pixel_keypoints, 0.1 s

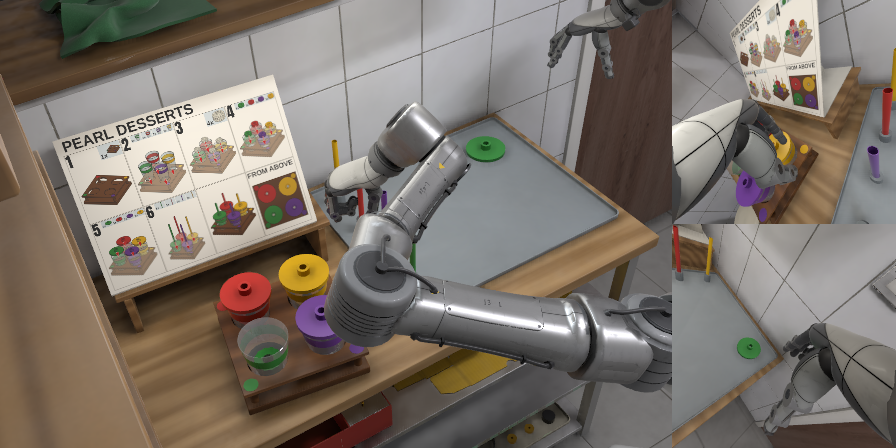R 523 -335 1571, 8 73 68, -80 -36 48, 104, tips 9 -10 133, 25 112 135, 6 113 135, -11 113 131. L 30 -14 1333, 6 73 68, 99 5 -13, 22, tips 14 -24 134, 17 -78 135, 7 -47 81, -11 -43 71. Base. Camera 1112, -8 -73 -68

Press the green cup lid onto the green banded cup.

R750188500r500500500 L527381527541461525517456528t500500500i500500500m500500500r500500500 B500500500
